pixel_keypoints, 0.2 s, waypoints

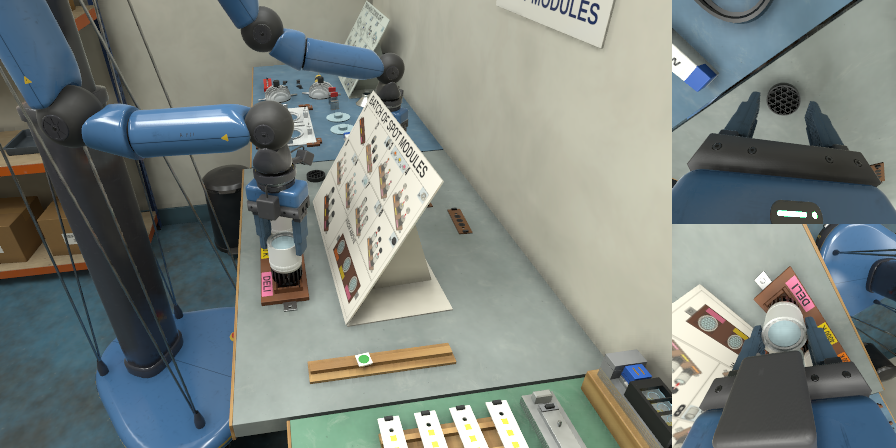R -95 34 862, 4 83 56, -94 -16 30, 59. L 140 -199 1311, 4 83 56, 82 29 -49, 64. Base. Camera 605, -4 -83 -56

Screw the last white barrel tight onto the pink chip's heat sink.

R440439500461538490433516510 L551327500 B500500500
